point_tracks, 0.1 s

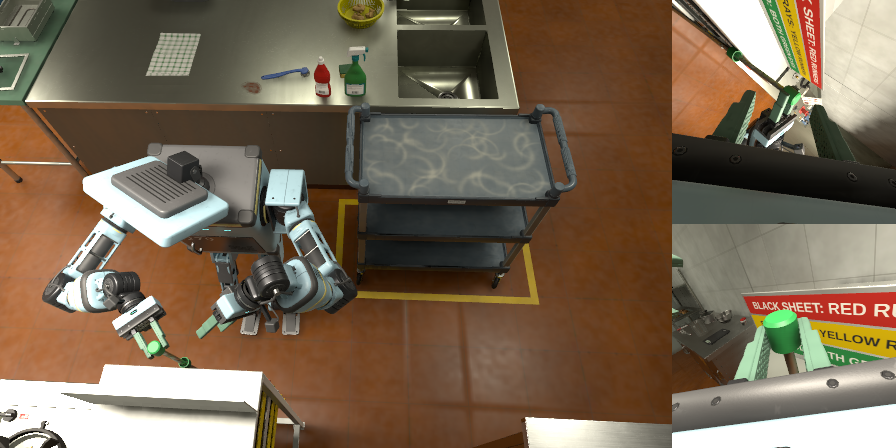R -436 303 1110, 60 69 -40, -79 56 -23, 31. L -285 243 1058, -69 62 36, -45 2 -89, 60. Base. Camera 2444, -3 -50 -87
0: (134.9, 310.0, 1.159)
1: (165.2, 341.1, 1.116)
2: (146.6, 354.3, 1.104)
10: (244.1, 298.6, 1.015)
11: (199.7, 331.8, 1.023)
12: (223.6, 324.1, 1.094)
base: (0.000, 0.000, 0.000)

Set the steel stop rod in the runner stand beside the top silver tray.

0: (142.6, 316.5, 1.201)
1: (166.8, 350.7, 1.155)
2: (159.7, 355.7, 1.151)
10: (243.9, 298.7, 1.015)
11: (199.5, 331.8, 1.023)
12: (223.5, 324.1, 1.094)
